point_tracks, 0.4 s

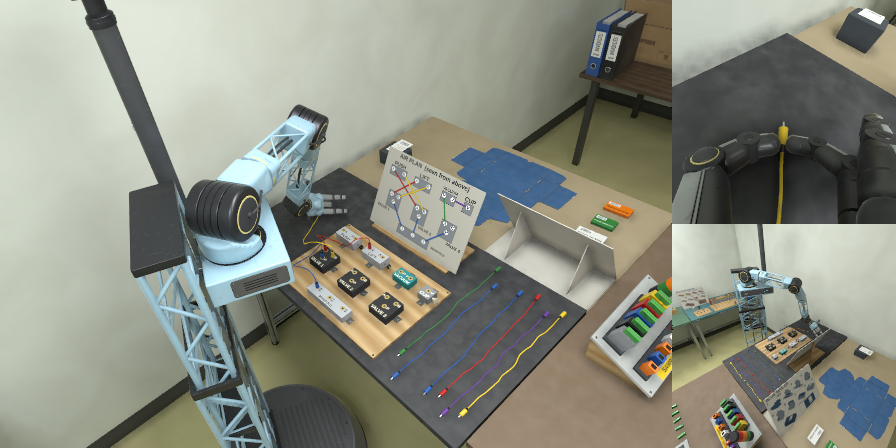R -63 -84 2207, 35 -2 94, 94 -3 -35, 5, tips 0 -16 158, 30 107 171, 0 12 160, -30 114 165. Camera 1393, -11 -75 -66
0: (310.3, 203.8, 2.095)
1: (318.4, 204.4, 2.211)
2: (323.6, 204.2, 2.202)
3: (0.000, -0.016, 0.158)
4: (0.030, 0.107, 0.171)
5: (0.000, 0.012, 0.160)
6: (-0.030, 0.114, 0.165)

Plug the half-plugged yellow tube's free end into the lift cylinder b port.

0: (313.2, 191.4, 2.032)
1: (319.2, 196.0, 2.150)
2: (323.6, 196.3, 2.145)
3: (0.000, -0.008, 0.153)
4: (0.030, 0.106, 0.171)
5: (0.000, -0.001, 0.152)
6: (-0.030, 0.102, 0.173)
